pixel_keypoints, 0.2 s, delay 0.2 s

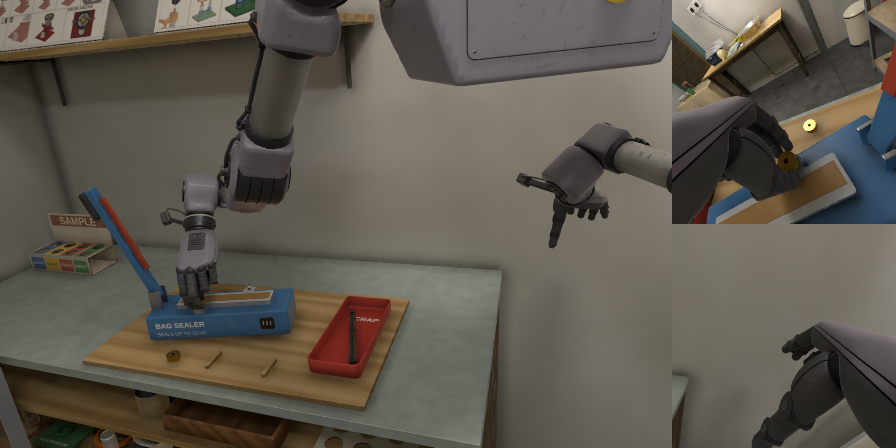R 470 5 1025, 10 76 64, 65 -54 53, 96, tips 15 -12 123, 26 105 124, 5 106 125, -16 106 122, -40 102 103. L -286 152 1030, 9 94 34, 1 -34 94, 24, tips 15 -27 124, 22 -66 125, 5 -66 125, -11 -41 66, -27 -38 59. Base. Camera 570, -9 -94 -34

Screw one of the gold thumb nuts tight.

L350529501365602497358615504t500497500i500503500m500504499r500500499l500500500 B500500500
